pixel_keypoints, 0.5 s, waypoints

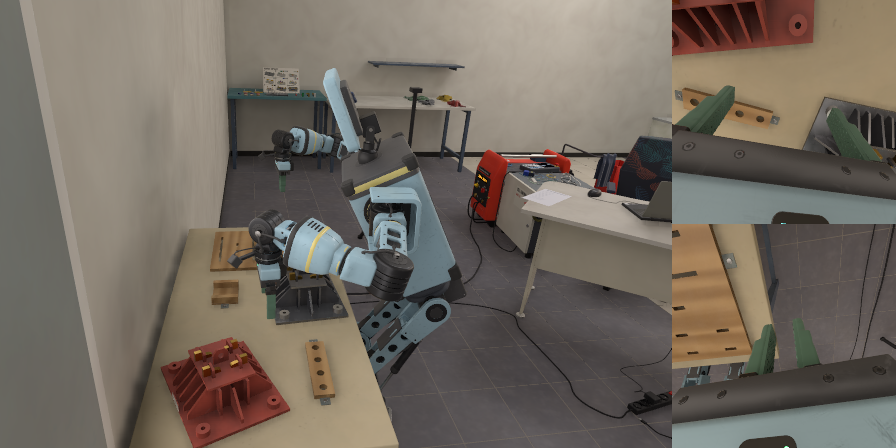R -227 -153 1996, -6 92 39, -25 -39 89, 22. L -174 197 1214, -5 92 40, -25 -40 88, 110. Base. Camera 1677, 5 -92 -40

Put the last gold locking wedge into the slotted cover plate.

done
